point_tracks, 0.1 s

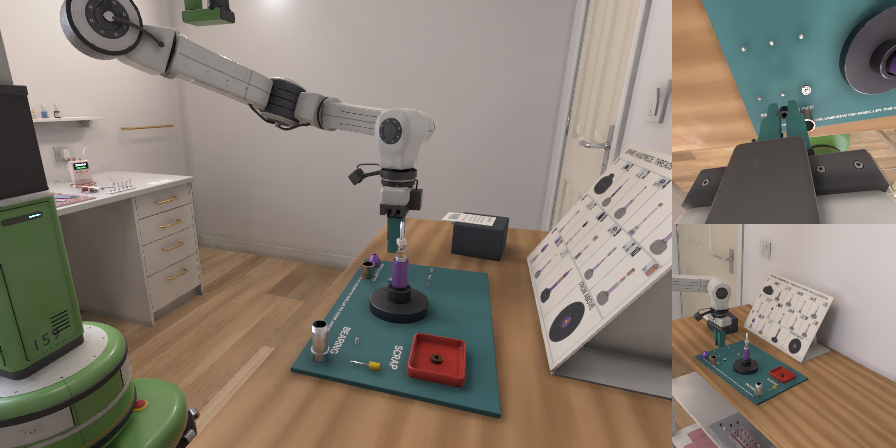R 119 42 770, 1 96 29, -32 28 -91, 11. Base. Camera 340, 0 -96 -29
0: (396.9, 184.8, 0.735)
1: (396.0, 241.6, 0.784)
2: (393.2, 246.7, 0.756)
base: (0.000, 0.000, 0.000)

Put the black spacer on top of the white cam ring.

0: (398.7, 160.3, 0.708)
1: (397.3, 220.8, 0.756)
2: (394.7, 225.0, 0.730)
